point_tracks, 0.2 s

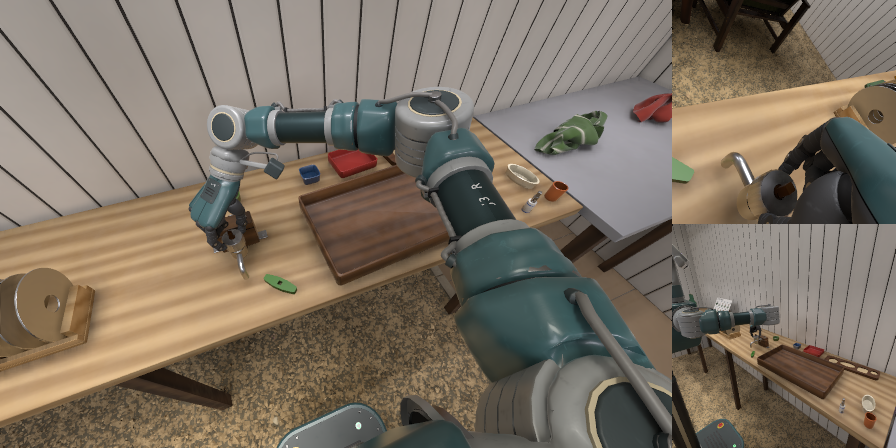R -219 28 576, 0 61 80, -57 66 -50, 23, tips 16 20 124, 16 71 125, 6 45 63, -10 43 56, -22 42 51. Base. Head -21 52. Camera 579, 0 -61 -79
0: (208.9, 197.5, 0.480)
1: (237.7, 229.7, 0.586)
2: (222.2, 243.6, 0.565)
3: (0.016, 0.020, 0.124)
4: (0.016, 0.071, 0.125)
5: (0.006, 0.045, 0.063)
6: (-0.010, 0.043, 0.056)
7: (-0.022, 0.042, 0.051)
base: (0.000, 0.000, 0.000)
head: (-0.367, 0.909)

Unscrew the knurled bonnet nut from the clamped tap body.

0: (210.0, 197.5, 0.481)
1: (233.0, 231.2, 0.584)
2: (228.5, 242.0, 0.568)
3: (0.017, 0.045, 0.118)
4: (0.018, 0.049, 0.119)
6: (-0.011, 0.042, 0.056)
